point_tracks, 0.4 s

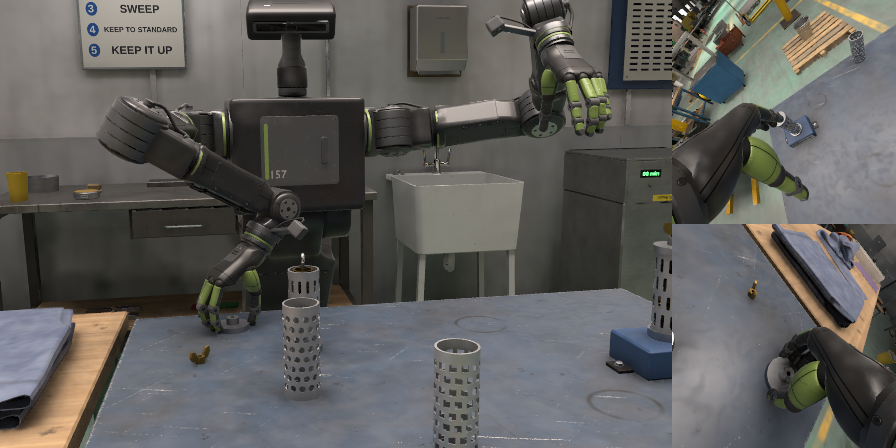R -180 174 1196, 2 98 17, -83 11 -54, 51, tips 16 15 124, 21 79 125, 3 82 125, -13 75 121, -28 90 109. L 377 -162 1120, 1 98 19, -24 -18 95, 96, tips 15 12 123, 21 -106 124, 4 -106 125, -13 -107 122, -28 -104 102. Base. Camera 394, -1 -98 -18
0: (230.6, 254.8, 1.175)
1: (251.5, 317.2, 1.215)
2: (215.2, 324.7, 1.177)
3: (0.016, 0.015, 0.124)
4: (0.021, 0.079, 0.125)
5: (0.003, 0.082, 0.125)
6: (-0.013, 0.075, 0.121)
7: (-0.028, 0.090, 0.109)
10: (565.4, 51.2, 1.098)
11: (543.0, 124.2, 1.176)
12: (582.1, 127.0, 1.065)
13: (0.015, 0.012, 0.123)
14: (0.021, -0.106, 0.124)
15: (0.004, -0.106, 0.125)
16: (-0.013, -0.107, 0.122)
17: (-0.028, -0.104, 0.102)
base: (0.000, 0.000, 0.000)

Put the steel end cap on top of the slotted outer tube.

0: (230.4, 247.4, 1.173)
1: (247.3, 310.8, 1.210)
2: (219.0, 316.7, 1.178)
3: (0.016, 0.029, 0.122)
4: (0.021, 0.070, 0.124)
5: (0.004, 0.076, 0.124)
6: (-0.013, 0.073, 0.121)
10: (565.4, 51.1, 1.098)
11: (543.0, 124.2, 1.176)
12: (582.0, 126.9, 1.065)
